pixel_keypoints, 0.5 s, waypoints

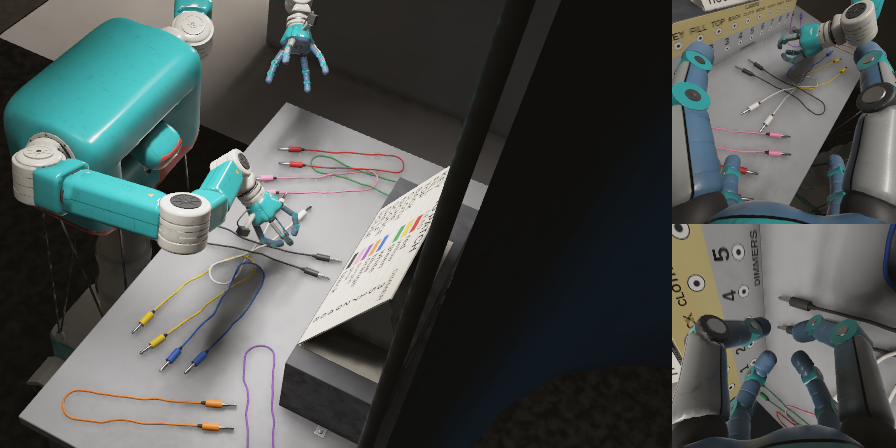R -112 31 1829, 54 70 46, -28 -37 89, 28, tips 0 -24 121, 18 0 120, 0 18 120, -18 0 120. L -95 -362 1938, -1 95 -32, -32 -30 -90, 126, tips 0 73 123, 73 0 123, 0 -73 123, -73 0 123. Base. Camera 1513, 13 -66 -74

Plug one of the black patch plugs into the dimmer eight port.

R425478519460539515453525520t500496501i508500503m500508503r492500503 L462212500449255500471297500 B500500500
